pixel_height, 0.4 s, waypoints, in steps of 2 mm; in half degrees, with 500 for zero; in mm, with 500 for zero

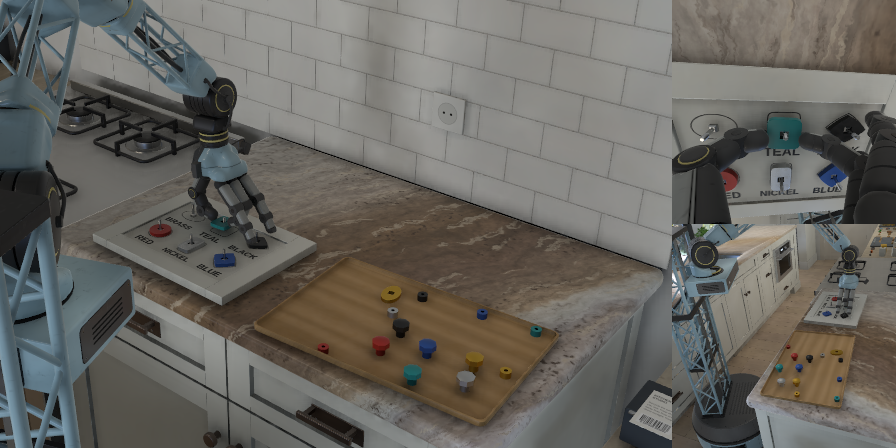R -218 960 1797, 7 100 -6, 78 -9 -62, 36, tips 0 -30 158, 30 110 168, 0 28 160, -30 109 168. Camera 1913, 1 47 88, 100 -2 0

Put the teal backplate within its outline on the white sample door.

R222225472500500500485t500502499i500499501m500497499r500500500
